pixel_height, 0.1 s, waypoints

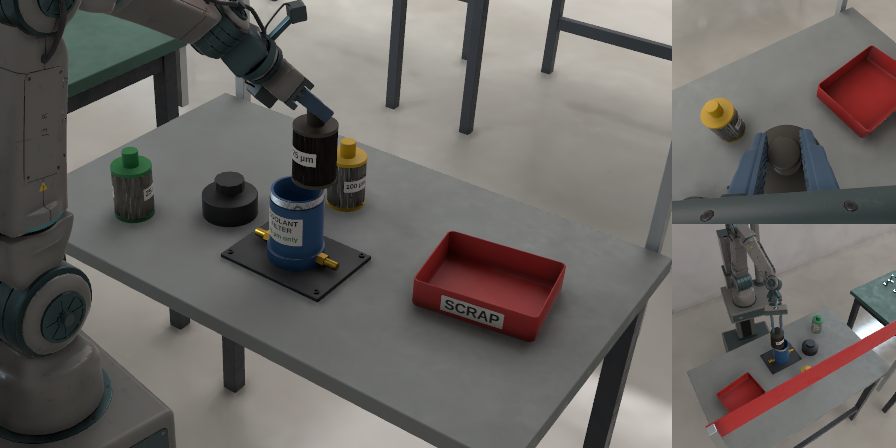R -2 677 1352, 63 70 34, 47 0 -88, 27. Camera 959, 2 55 84, 100 -4 0

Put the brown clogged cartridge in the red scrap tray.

R364127262500507500490
